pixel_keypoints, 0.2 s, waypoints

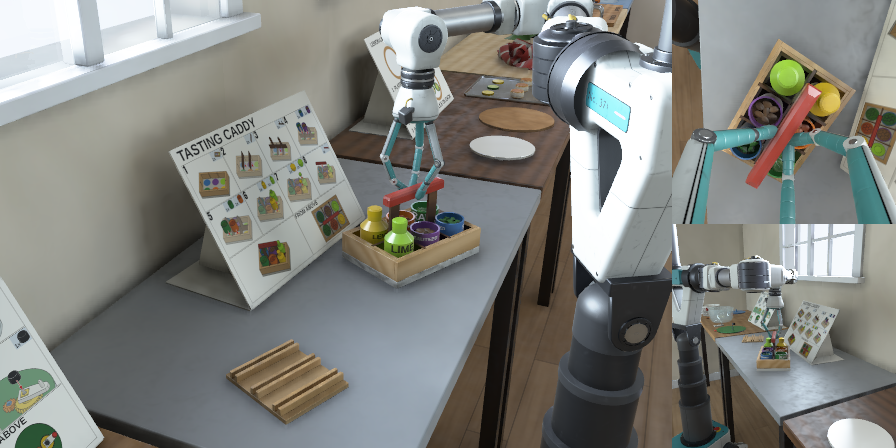R 144 -60 1392, 0 91 41, -66 -31 69, 10, tips 0 -15 197, 2 9 195, -4 9 195. Base. Camera 693, 0 -90 -44

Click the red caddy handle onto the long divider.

R578361501589461492562445511t500537483i467472478m535474477 B500500500
